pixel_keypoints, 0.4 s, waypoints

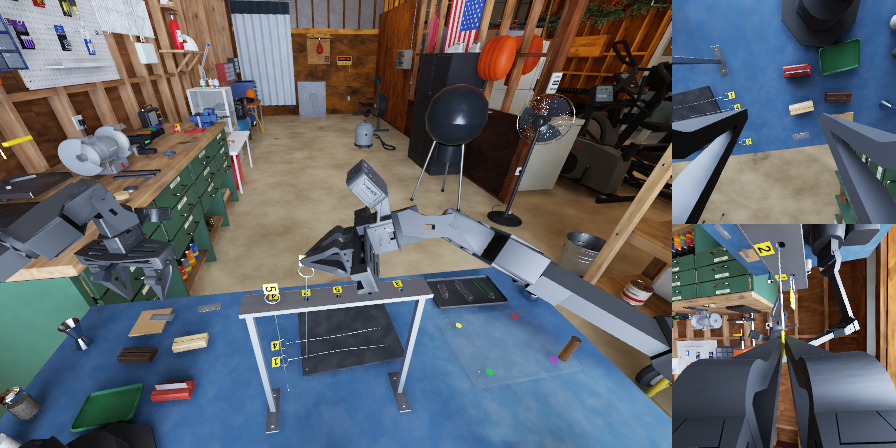R -43 52 397, -93 25 26, -9 54 -84, 0. L -357 129 503, 2 85 53, -99 -3 10, 66. Head 4 32. Camera 691, 0 -85 -53

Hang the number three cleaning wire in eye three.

R626417201512422224510431224
